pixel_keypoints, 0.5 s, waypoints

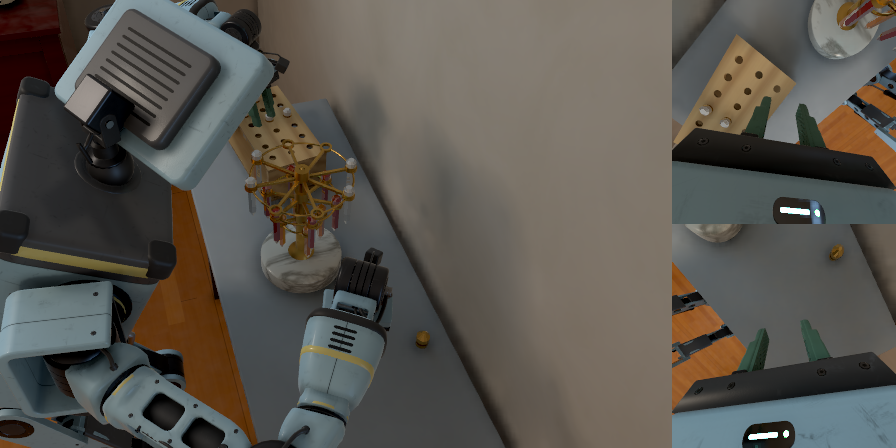R 31 185 1185, -3 46 89, 100 9 -1, 45. L -166 -247 1552, 17 78 61, -61 56 -55, 36. Base. Camera 1220, 5 -67 -74

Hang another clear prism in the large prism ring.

R521620500 L418261593428331594434312596 B500500500
